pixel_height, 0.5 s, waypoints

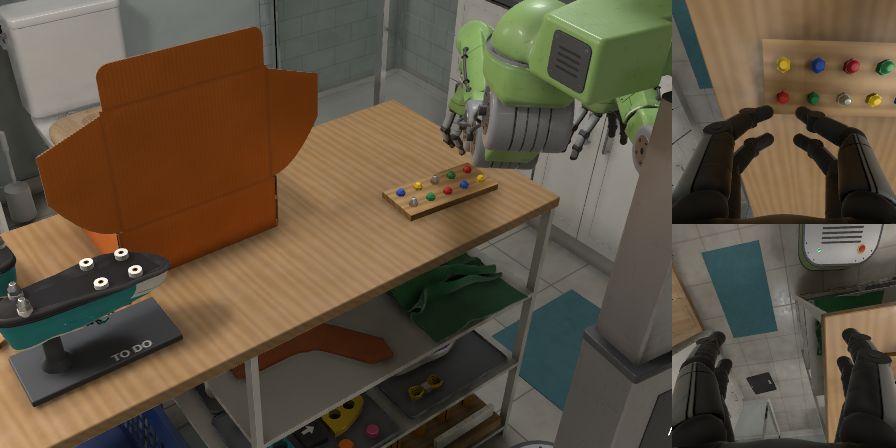R 593 870 1509, 0 100 0, -88 0 -47, 126, tips 18 -74 147, 18 74 147, -18 74 147, -18 -74 147. L 309 900 1552, -1 100 1, -85 0 -52, 24, tips 18 20 147, 18 -20 147, -18 -20 146, -18 20 146. Base. Camera 982, 1 59 81, 100 -1 0

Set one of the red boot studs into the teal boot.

R593142113500500500500 L462161032501500501499t500500500i500500500m500499500r500501500 B500500500
